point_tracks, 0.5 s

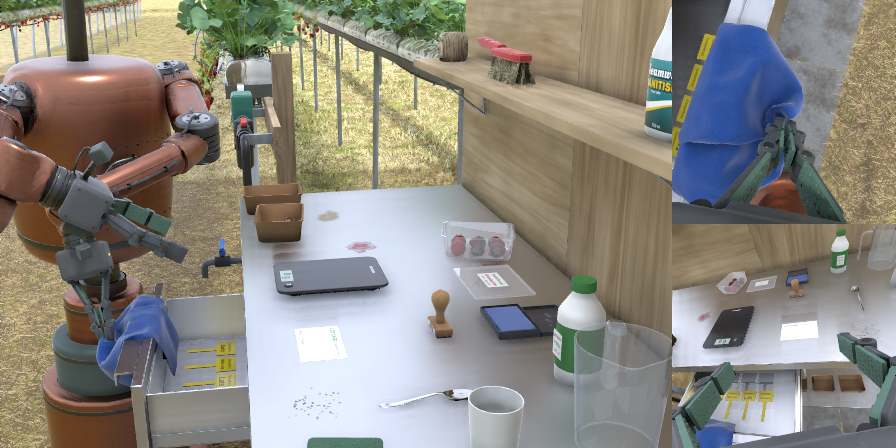R -250 27 1224, 80 40 44, 35 28 -90, 138. L -460 220 1563, 27 96 -1, -96 27 -8, 2. Camera 1484, -2 -95 -30
0: (103.6, 208.7, 1.171)
1: (167.2, 226.0, 1.295)
2: (184.1, 256.1, 1.153)
10: (88.5, 275.2, 1.564)
11: (98.9, 334.7, 1.562)
12: (110.0, 331.6, 1.564)

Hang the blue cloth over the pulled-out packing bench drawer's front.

0: (103.4, 208.4, 1.172)
1: (167.0, 225.8, 1.295)
2: (183.9, 255.9, 1.153)
10: (89.4, 275.8, 1.565)
11: (99.1, 335.5, 1.563)
12: (111.6, 332.0, 1.566)
